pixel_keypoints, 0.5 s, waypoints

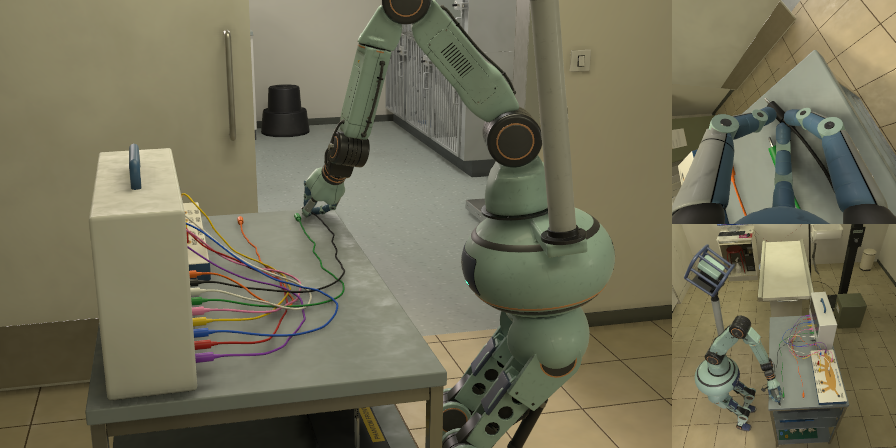R -61 -36 2121, -36 52 78, 41 84 -37, 10, tips 0 -19 147, 9 4 146, -8 4 146. Base. Camera 621, -1 -95 -30

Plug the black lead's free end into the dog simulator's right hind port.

R490424494473460495476469496i492499497m508500496 B500500500
